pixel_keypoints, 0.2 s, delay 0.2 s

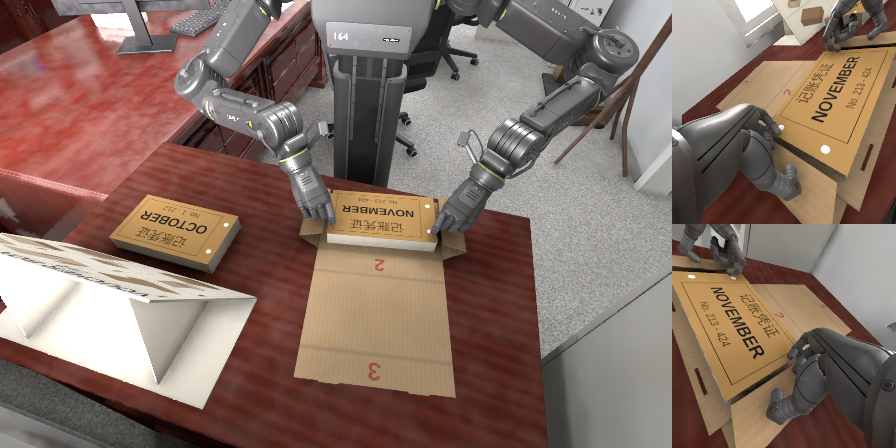R -20 -27 737, 21 51 83, 39 74 -55, 29, tips 11 10 91, 13 68 91, 5 36 62, -8 34 56, -18 33 50. L 214 -4 720, -19 47 86, 60 -64 48, 29, tips 11 -10 90, 13 -67 91, 5 -37 62, -8 -34 56, -18 -33 50. Base. Camera 1399, 1 -65 -76

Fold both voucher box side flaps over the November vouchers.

R475427500485469498493491503t500500500i500500500m501500500r500501500l500500500 L632447501606486498597506502t501500499i500500500m500500500r500499500l500500500 B500500500
